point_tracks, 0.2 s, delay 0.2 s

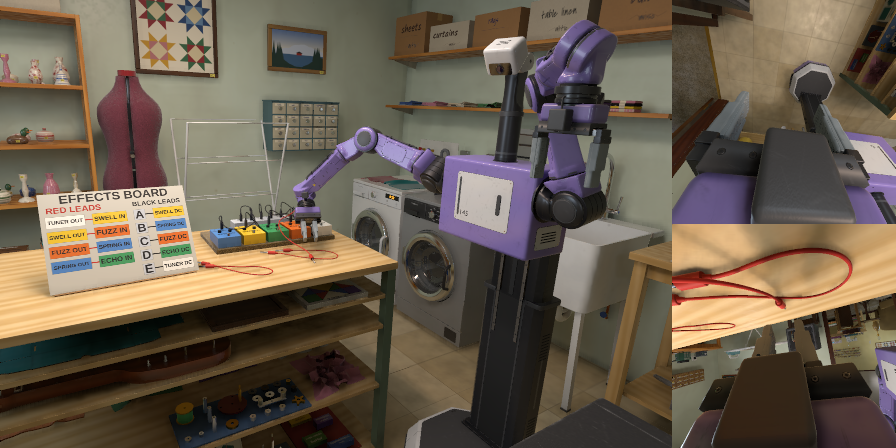R -95 49 1652, 14 84 -53, 97 -3 22, 30. L 403 -86 788, -3 96 26, -50 -24 83, 94. Base. Camera 1413, 3 -96 -26
0: (306.0, 209.6, 1.716)
1: (302.9, 236.3, 1.647)
2: (316.1, 235.9, 1.658)
10: (573.9, 104.7, 0.756)
11: (534.0, 170.1, 0.835)
12: (593.9, 179.9, 0.741)
base: (0.000, 0.000, 0.000)

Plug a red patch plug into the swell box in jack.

0: (304.5, 217.7, 1.694)
1: (303.4, 245.2, 1.625)
2: (316.5, 244.4, 1.639)
10: (573.8, 104.8, 0.756)
11: (533.9, 170.1, 0.835)
12: (593.8, 179.9, 0.741)
